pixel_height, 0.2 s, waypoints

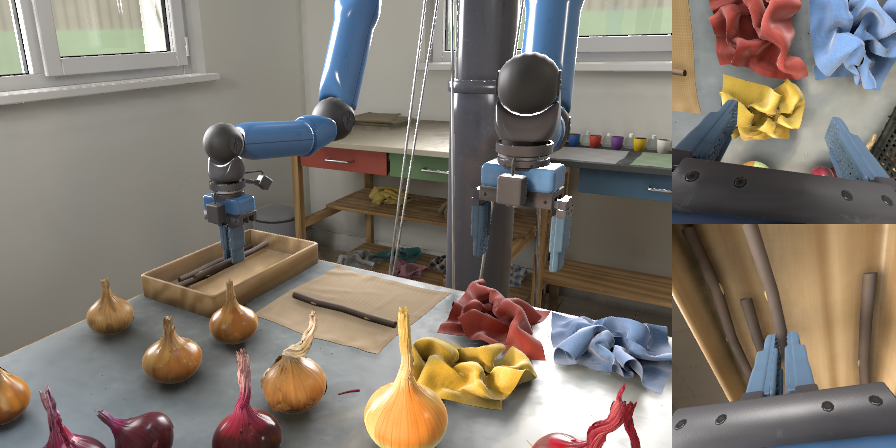R -217 410 1085, 0 100 0, 82 0 -57, 10. L 235 290 739, 0 100 0, 80 0 -60, 94. Base. Camera 452, -1 31 95, 100 3 0

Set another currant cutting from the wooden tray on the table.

R232240070500500500498 L517252162 B500500500
